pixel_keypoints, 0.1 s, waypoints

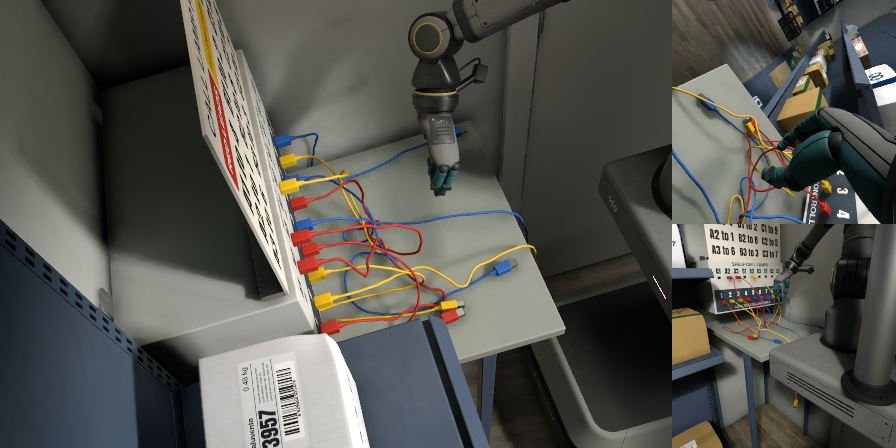R 150 -66 1041, -8 55 83, 15 83 -54, 14, tips 13 20 105, 13 58 105, 6 36 62. Base. Camera 1883, -17 -52 -84

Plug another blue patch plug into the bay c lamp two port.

R617353498597421497601445499t499499500i501500500m500500500 B432500499
